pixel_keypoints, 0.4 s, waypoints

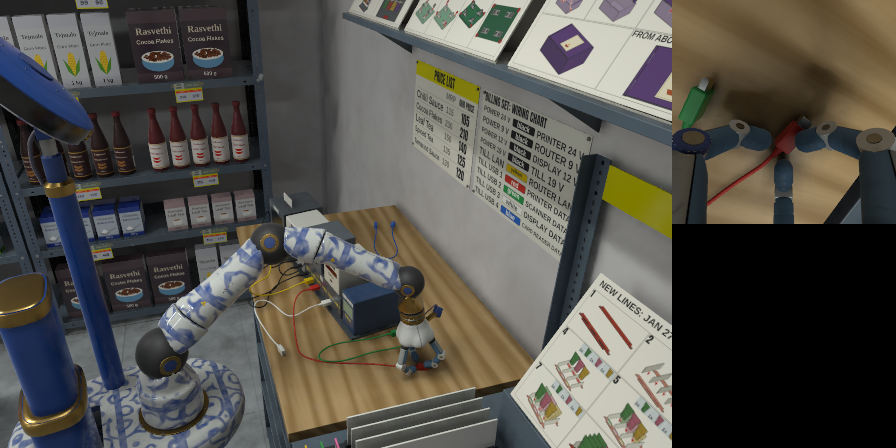R 207 355 1328, 16 89 44, 21 40 -89, 26, tips 0 -21 133, 17 10 132, -19 11 133. Base. Camera 1790, -2 -89 -46

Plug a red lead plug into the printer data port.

R572657502577705501587722496t500500501i504503504m500500500 B500500500
